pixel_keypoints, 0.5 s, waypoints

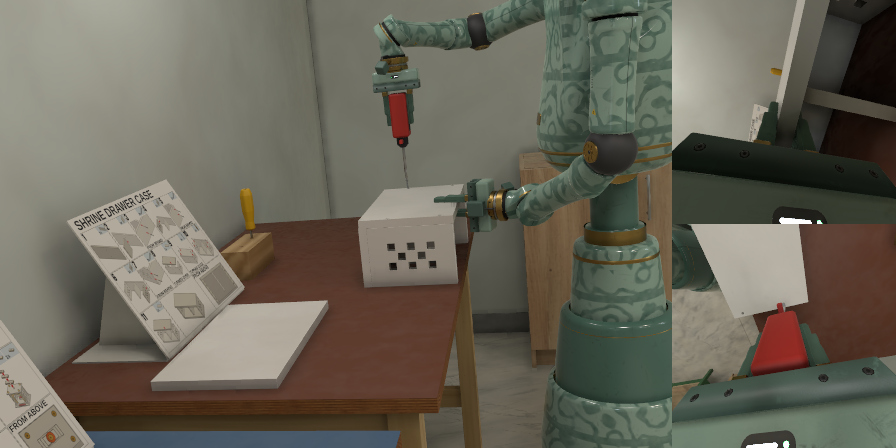R 159 -257 1979, 12 97 20, -97 7 23, 42. L 235 -41 1802, -88 0 48, 11 97 21, 17. Base. Camera 1297, -11 -97 -21

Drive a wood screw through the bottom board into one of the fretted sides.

R559279502574350503554353502 L654471500604479499602466501 B500500500
